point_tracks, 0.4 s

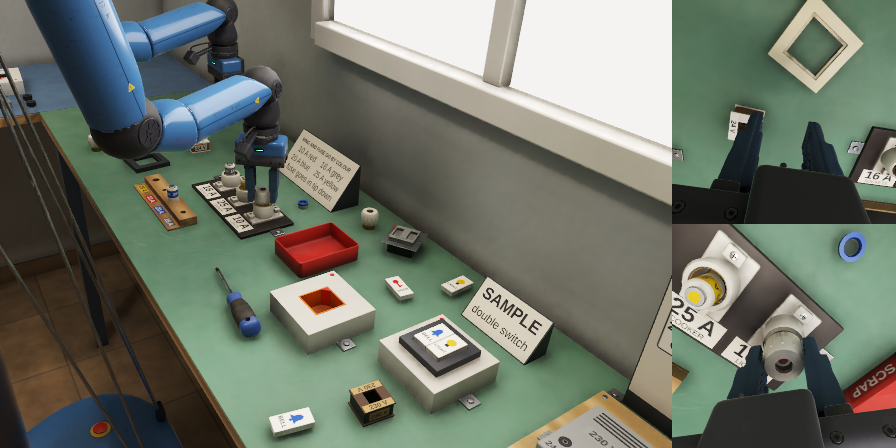R -148 -60 1230, -4 86 50, 100 8 -5, 34. L -270 -292 1498, -4 86 50, 53 45 -72, 38. Base. Camera 635, 4 -86 -50
0: (260.6, 138.1, 1.170)
1: (248.5, 192.4, 1.231)
2: (275.0, 194.5, 1.229)
10: (222.8, 55.8, 1.437)
11: (230.0, 108.2, 1.477)
12: (220.6, 101.0, 1.519)
base: (0.000, 0.000, 0.000)

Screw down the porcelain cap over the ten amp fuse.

0: (261.2, 138.2, 1.170)
1: (258.1, 192.3, 1.234)
2: (266.2, 194.9, 1.226)
10: (222.9, 55.9, 1.438)
11: (230.1, 108.3, 1.477)
12: (220.7, 101.1, 1.519)
